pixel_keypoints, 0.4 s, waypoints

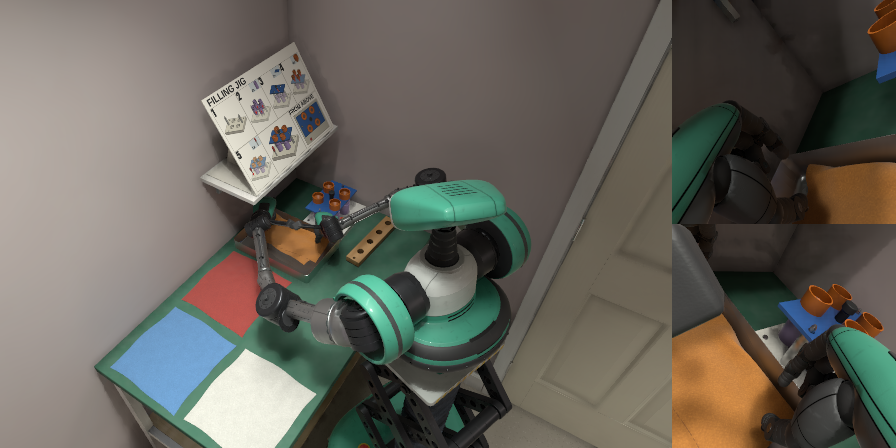R -64 36 1677, -19 56 81, -2 -82 57, 17, tips 15 24 124, 15 69 125, 7 44 74, -10 40 66, -21 39 59. L -222 -33 1741, 1 30 95, -3 95 -30, 22, tips 15 -21 125, 15 -73 125, 6 -44 74, -10 -40 66, -21 -39 59. Base. Camera 1273, 1 -71 -70

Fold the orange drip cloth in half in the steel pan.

R485485497479521498480512495t500502500i500499500m500500500r500500501l500500501 L426473488431501487432479490t500509500i499492500m500500499r500500500l500500500 B500500500
